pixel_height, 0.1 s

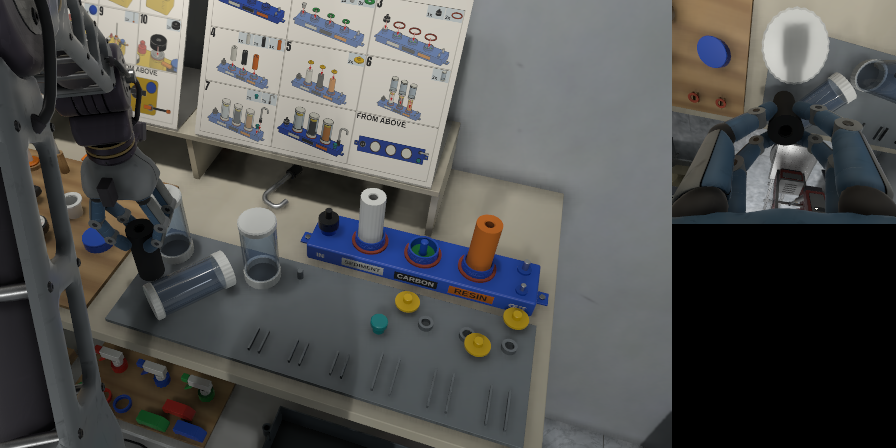R -269 617 575, 0 100 0, 100 0 -7, 16, tips 19 -14 146, 18 17 146, -18 18 146, -18 -14 146. Camera 748, 1 72 70, 100 -2 0

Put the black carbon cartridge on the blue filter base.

R150218169500506500485t499514493i500479491m500479491r500519491
